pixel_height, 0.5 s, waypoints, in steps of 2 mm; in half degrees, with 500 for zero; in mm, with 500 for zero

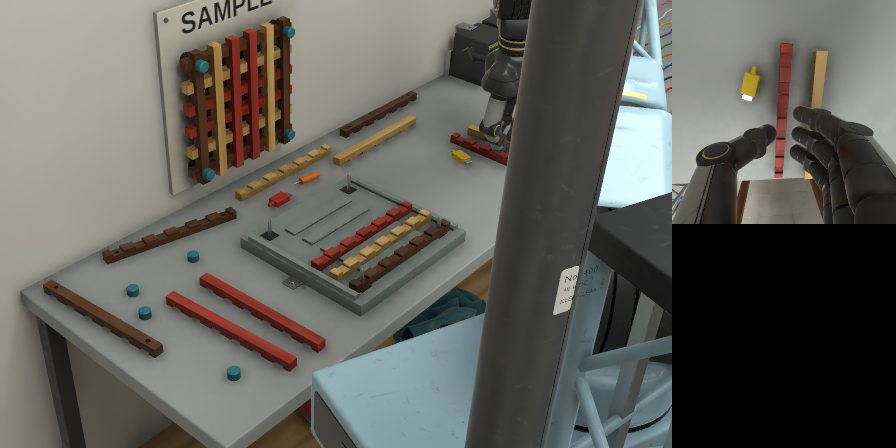R 330 782 1459, 5 100 8, 67 -9 74, 20, tips 0 -22 175, 30 20 178, 0 21 178, -30 20 178. Camera 1676, 1 56 83, 100 -2 0

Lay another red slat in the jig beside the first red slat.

R504150432501500498500t500500500i500500500m500500500r500500500
